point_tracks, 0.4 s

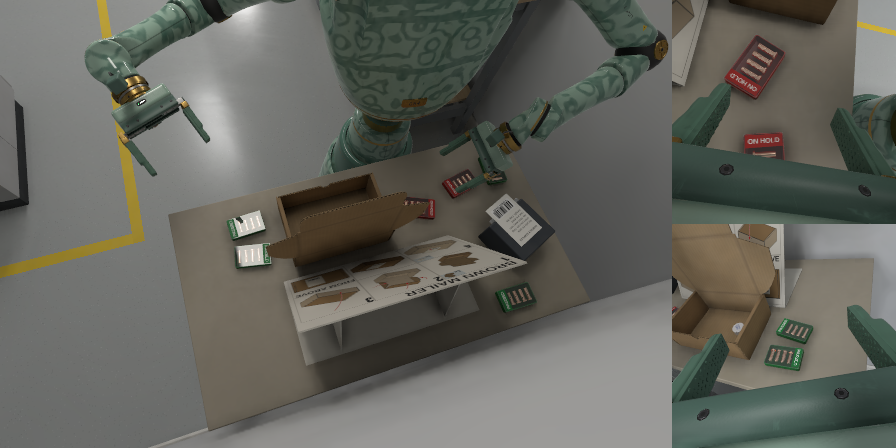R -307 -139 799, 58 80 12, -75 59 -29, 110. L 280 -129 978, -70 42 57, -27 -90 34, 93. Base. Camera 946, 6 -36 -93
0: (137.8, 100.0, 0.784)
1: (205.5, 134.1, 0.818)
2: (147.9, 170.2, 0.780)
10: (499.3, 141.7, 0.909)
11: (443.9, 148.8, 0.997)
12: (461.3, 189.5, 0.959)
base: (0.000, 0.000, 0.000)

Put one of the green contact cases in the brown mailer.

10: (535.3, 132.0, 0.937)
11: (478.3, 137.6, 1.029)
12: (496.8, 180.1, 0.988)
